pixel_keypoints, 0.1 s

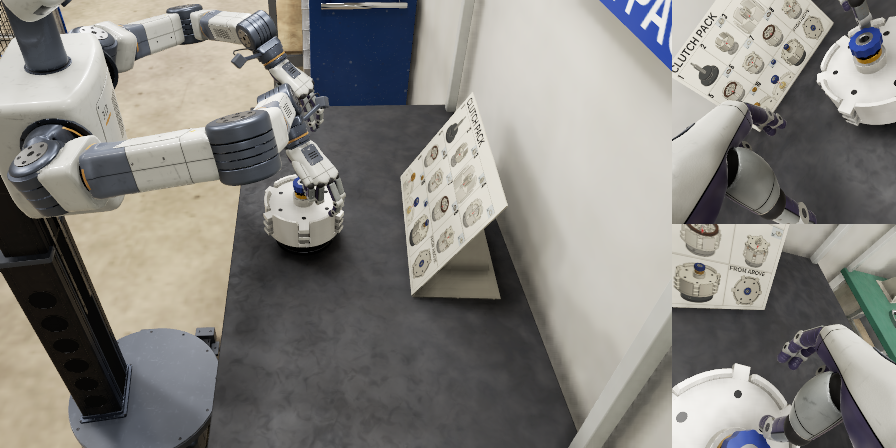R -30 -50 1215, -1 74 68, 71 48 -52, 61, tips 15 9 124, 24 85 125, 6 85 125, -10 40 66, -22 39 59. L -99 -256 1378, -1 74 68, -88 -32 34, 96, tips 15 9 124, 24 -102 125, 6 -102 125, -10 -40 66, -21 -39 60. Base. Camera 939, 1 -74 -67

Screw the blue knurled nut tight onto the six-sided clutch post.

R485393502467452497503470507t500500500i500500500m500500500r500500500l500500499 L457275500440334499478351501t500500500i500500500m500500500r500500500l500500500 B500500500
